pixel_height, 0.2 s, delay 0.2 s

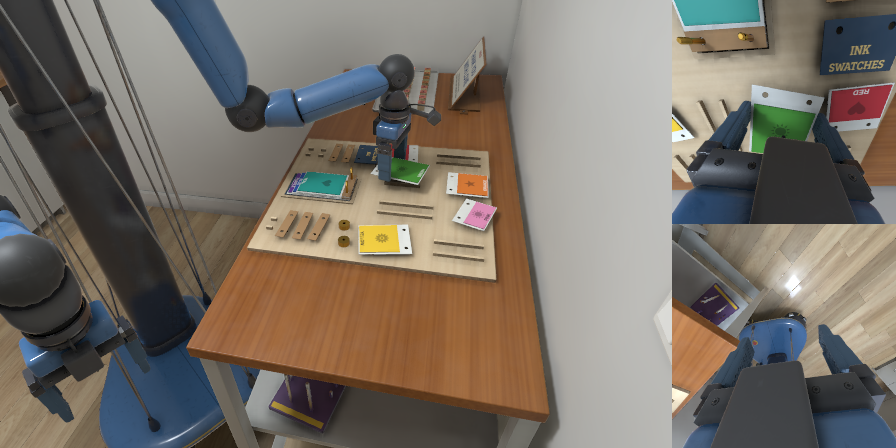R -342 536 320, 0 100 0, -75 0 -66, 94. L 109 572 901, 0 100 0, 45 0 89, 89. Base. Camera 626, -3 64 77, 100 5 0

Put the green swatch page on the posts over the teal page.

R103383090 L378158078500585500495 B500500500
